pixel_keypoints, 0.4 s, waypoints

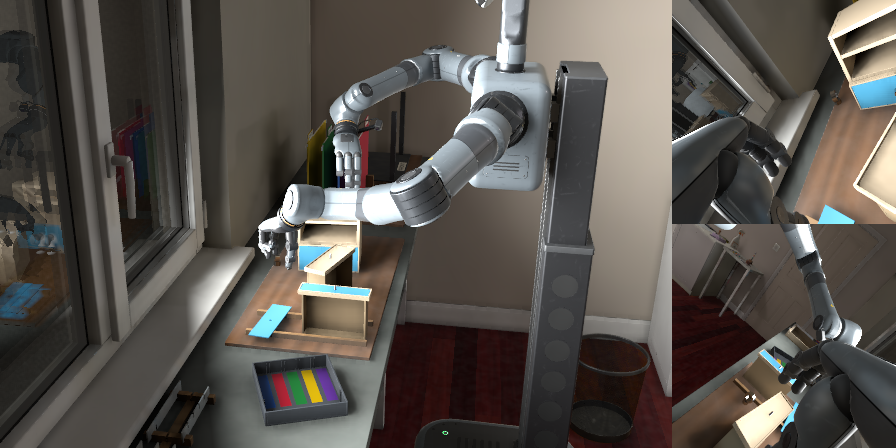R 42 -102 2111, -1 99 12, 0 12 -99, 72, tips 17 3 124, 28 91 125, 6 91 125, -13 40 66. L -133 79 1953, -5 89 45, 62 38 -68, 52, tips 16 -13 124, 27 -81 124, 6 -81 125, -13 -40 67. Base. Camera 967, 1 -93 -37

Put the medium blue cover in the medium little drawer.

R516370500515438498516442502t500500500i500500500m500500500r500501499 L435522495449597497421585488t500500500i500500500r500500500 B500500500
